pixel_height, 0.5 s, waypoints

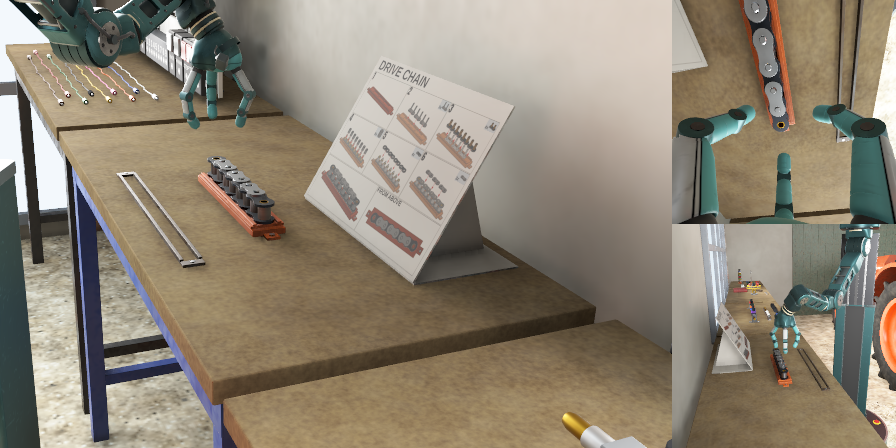R -209 404 1611, 0 100 0, -97 0 26, 77, tips 0 -47 153, 41 23 152, -40 23 152. Base. Camera 551, 1 35 94, 100 -4 0

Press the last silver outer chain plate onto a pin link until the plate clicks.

done
